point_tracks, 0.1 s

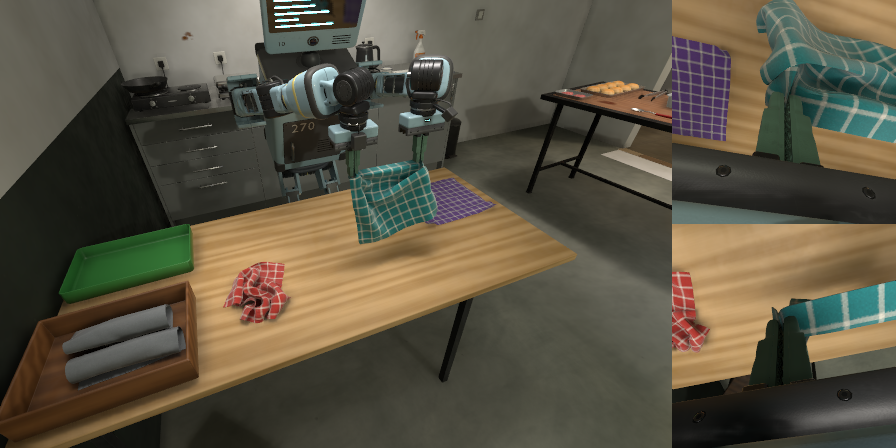R 43 -140 837, 2 78 63, 94 -23 26, 2. L 228 -185 890, 4 83 55, -93 23 -27, 3. Base. Camera 681, -4 -81 -59
0: (352.2, 124.7, 0.762)
1: (347.7, 170.2, 0.834)
2: (355.6, 168.6, 0.840)
10: (421.8, 111.7, 0.824)
11: (413.7, 156.8, 0.887)
12: (420.8, 155.4, 0.894)
base: (0.000, 0.000, 0.000)

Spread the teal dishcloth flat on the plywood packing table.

0: (352.2, 125.0, 0.763)
1: (347.8, 170.4, 0.835)
2: (355.3, 168.9, 0.841)
10: (421.8, 112.1, 0.825)
11: (413.6, 157.1, 0.888)
12: (421.0, 155.6, 0.894)
